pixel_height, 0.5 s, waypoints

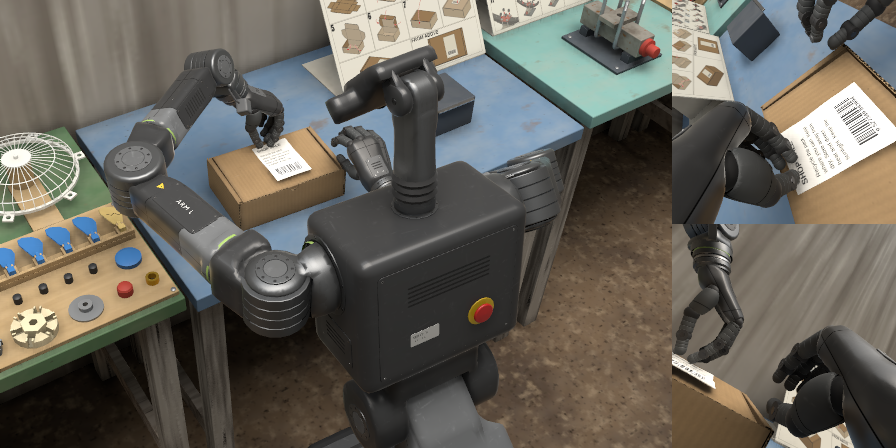R 45 1100 1346, -45 43 79, -21 -90 37, 16, tips 15 31 124, 21 62 125, 4 62 125, -13 63 122, -28 65 109. L -107 1120 1394, -2 100 -1, -86 -2 -51, 6, tips 15 -36 124, 21 -57 125, 5 -58 125, -12 -58 122, -27 -60 109. Base. Camera 1211, 2 69 72, 100 -3 0

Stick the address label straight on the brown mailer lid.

R339155094500500500501t500500500i500500500m500500500r500500500 L265145085499500501502t500500500i500497501m499499501l500500500 B500500500
